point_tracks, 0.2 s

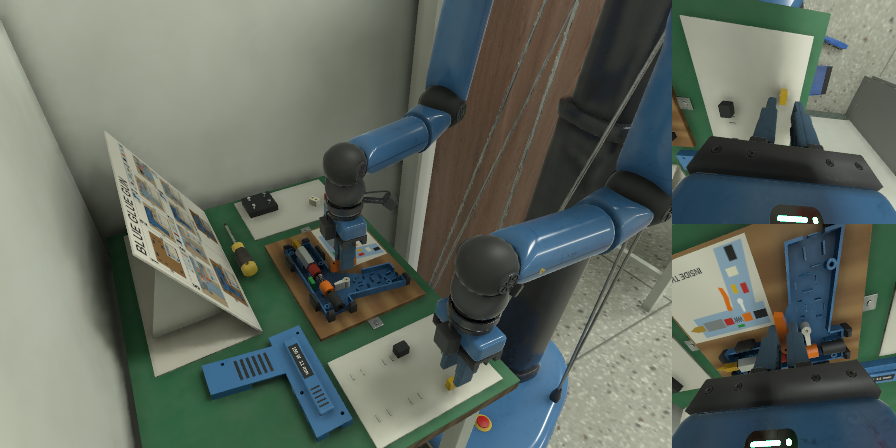R 17 73 870, 1 78 62, 40 57 -72, 14. L 188 225 669, 1 78 62, 42 56 -71, 23. Base. Camera 1432, -1 -78 -62
0: (343.7, 211.7, 0.796)
1: (340.1, 253.8, 0.883)
2: (347.0, 264.4, 0.858)
10: (469.7, 317.8, 0.594)
11: (464.0, 379.0, 0.653)
12: (447.0, 356.9, 0.684)
base: (0.000, 0.000, 0.000)

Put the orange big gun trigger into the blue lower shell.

0: (343.6, 213.2, 0.798)
1: (340.6, 255.8, 0.883)
2: (346.4, 264.8, 0.862)
10: (469.7, 317.9, 0.594)
11: (464.0, 379.0, 0.653)
12: (447.0, 356.9, 0.684)
